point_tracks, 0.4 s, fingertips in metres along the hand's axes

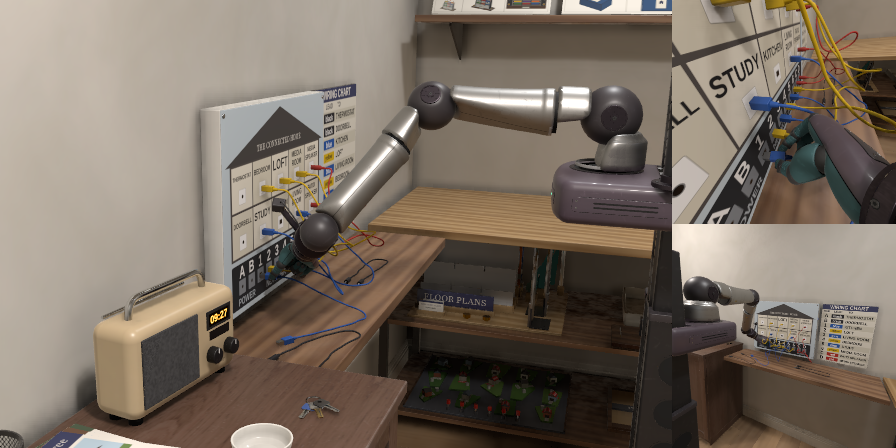R -136 109 1711, -64 64 43, 35 -25 90, 2, tips 12 36 124, 16 60 126, 7 45 63, -10 44 56, -22 42 51. Base. Camera 624, 1 -97 -24
0: (307.3, 238.0, 1.660)
1: (271.5, 273.7, 1.701)
2: (275.6, 270.7, 1.721)
3 thumb: (0.012, 0.036, 0.124)
4 index: (0.016, 0.060, 0.126)
5 middle: (0.007, 0.045, 0.063)
6 ring: (-0.010, 0.044, 0.056)
7 little: (-0.022, 0.042, 0.051)
base: (0.000, 0.000, 0.000)

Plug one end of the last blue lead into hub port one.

0: (311.3, 238.5, 1.658)
1: (275.6, 274.1, 1.700)
2: (279.3, 271.2, 1.718)
3 thumb: (0.016, 0.044, 0.122)
4 index: (0.018, 0.050, 0.123)
6 ring: (-0.010, 0.044, 0.055)
7 little: (-0.021, 0.041, 0.051)
